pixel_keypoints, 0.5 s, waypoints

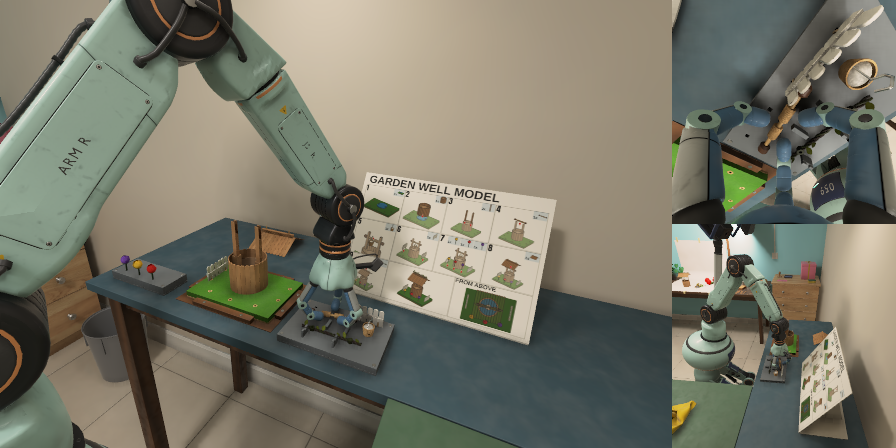R -9 193 678, -4 93 37, -24 35 -90, 35, tips 0 -25 132, 22 13 132, -22 13 132. Base. Camera 454, 4 -93 -37

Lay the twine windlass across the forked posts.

R497566501498629505490656497t500500500i500500500m500500500 B500500500
